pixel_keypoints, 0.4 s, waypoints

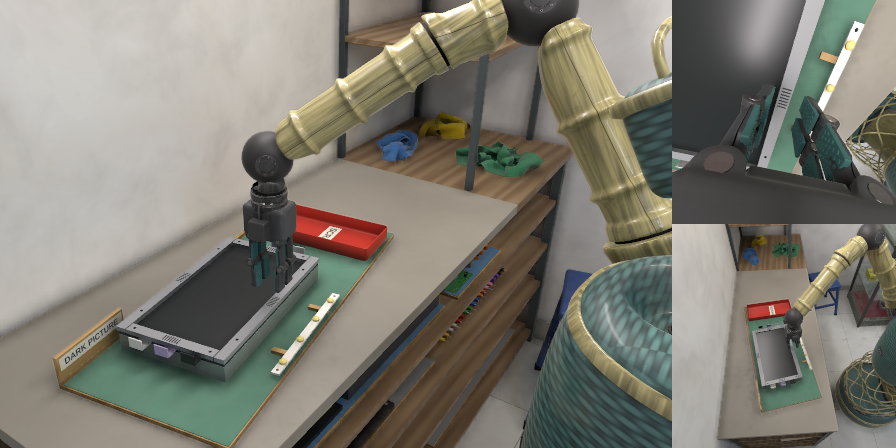R -118 94 1175, -2 89 46, 92 20 -35, 34. Camera 741, 1 -89 -46

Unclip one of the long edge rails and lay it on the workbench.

R435526521425604519449615520
